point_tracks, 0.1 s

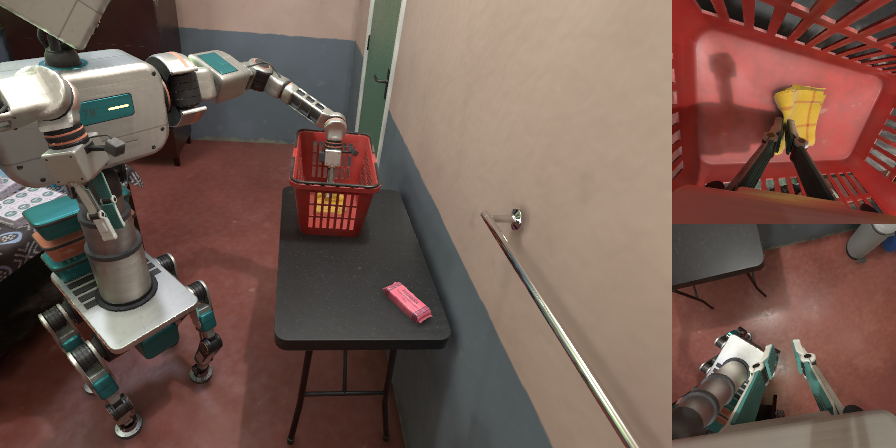R -454 4 832, 12 83 54, 6 54 -84, 30. L -26 -121 1626, -9 93 35, 3 35 -94, 6. Camera 896, 9 -81 -58
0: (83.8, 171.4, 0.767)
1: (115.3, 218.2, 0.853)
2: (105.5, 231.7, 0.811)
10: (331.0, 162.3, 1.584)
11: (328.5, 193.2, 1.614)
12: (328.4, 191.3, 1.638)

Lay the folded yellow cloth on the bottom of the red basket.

0: (83.9, 171.4, 0.767)
1: (115.3, 218.2, 0.853)
2: (105.5, 231.7, 0.811)
10: (330.7, 162.9, 1.597)
11: (328.4, 193.5, 1.627)
12: (328.3, 191.6, 1.652)
